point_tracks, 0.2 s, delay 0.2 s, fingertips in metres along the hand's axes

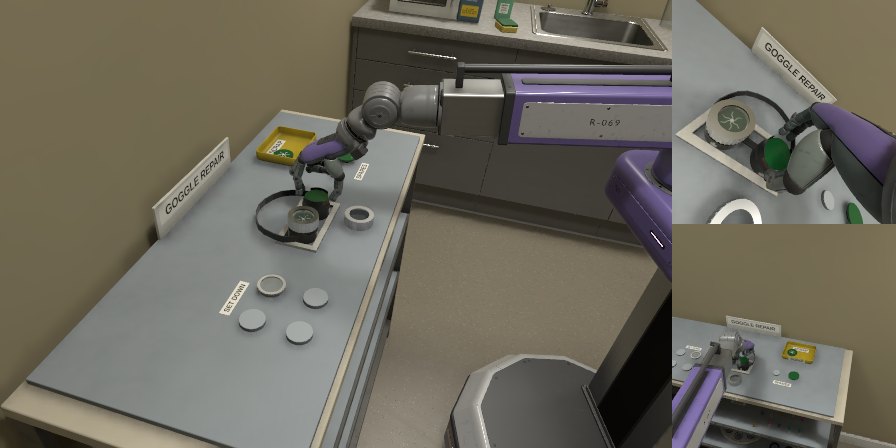R -40 -66 1019, -5 80 60, -96 -21 20, 54, tips 15 13 122, 24 82 123, 6 82 123, -9 32 78, -18 32 70. Base. Camera 1467, 5 -80 -60
0: (317.3, 137.6, 0.947)
1: (332.9, 194.2, 1.012)
2: (298.4, 186.9, 1.026)
3 thumb: (0.015, 0.013, 0.122)
4 index: (0.024, 0.082, 0.123)
5 middle: (0.006, 0.082, 0.123)
6 ring: (-0.009, 0.032, 0.078)
7 little: (-0.018, 0.032, 0.070)
base: (0.000, 0.000, 0.000)

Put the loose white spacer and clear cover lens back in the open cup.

0: (309.7, 137.3, 0.899)
1: (327.1, 196.9, 0.964)
2: (290.0, 189.1, 0.979)
5 middle: (0.006, 0.083, 0.123)
6 ring: (-0.009, 0.031, 0.077)
